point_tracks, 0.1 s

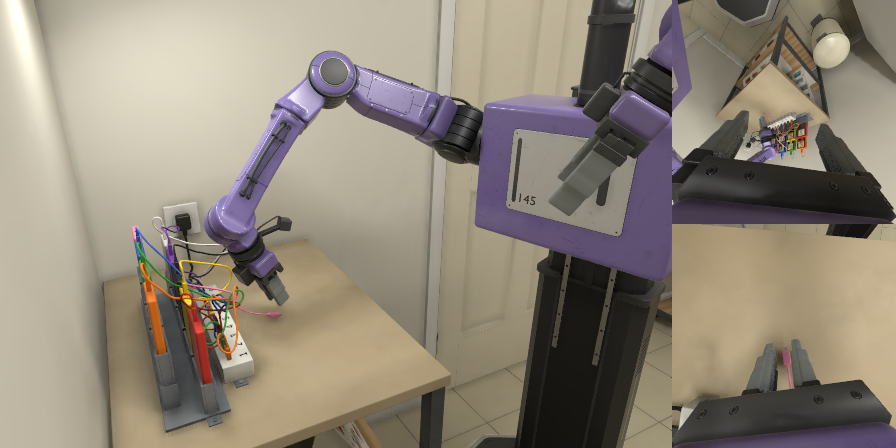R -123 147 1018, 35 74 58, 68 23 -70, 23. L 280 -44 586, -42 72 55, -47 34 -81, 94. Base. Camera 1343, -3 -93 -37
0: (250.1, 253.1, 0.948)
1: (269.8, 290.3, 1.033)
2: (282.0, 297.1, 1.003)
10: (646.1, 100.1, 0.520)
11: (564.4, 200.8, 0.539)
12: (572.5, 173.9, 0.632)
base: (0.000, 0.000, 0.000)

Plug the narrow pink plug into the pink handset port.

0: (250.6, 259.0, 0.948)
1: (269.0, 295.5, 1.033)
2: (281.1, 303.1, 1.004)
10: (645.4, 100.3, 0.520)
11: (563.8, 201.0, 0.539)
12: (572.0, 174.0, 0.632)
